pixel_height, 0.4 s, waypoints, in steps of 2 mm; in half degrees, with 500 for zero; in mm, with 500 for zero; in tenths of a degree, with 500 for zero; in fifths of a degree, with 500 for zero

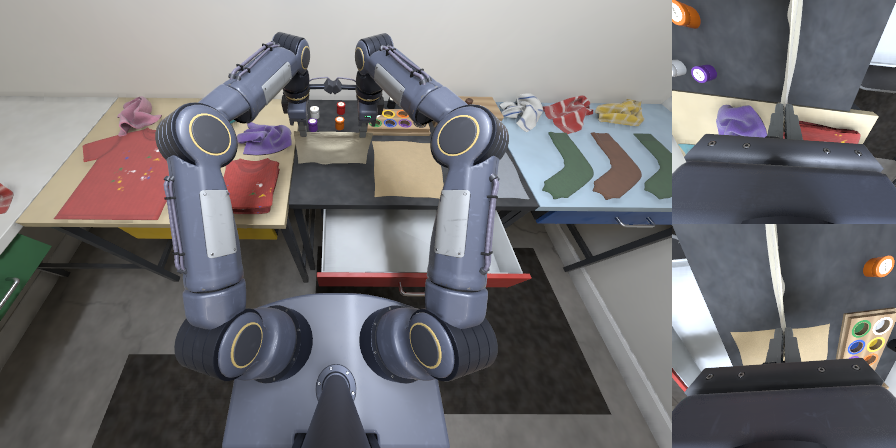R 89 470 604, 0 100 10, 1 -10 99, 2. L -98 470 606, 0 99 11, -1 11 -99, 2. Base. Head 0 60. Camera 1426, 1 87 50, 100 -1 0

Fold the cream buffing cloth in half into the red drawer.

R361135472500500500503 L303134472500500500498 B500500500
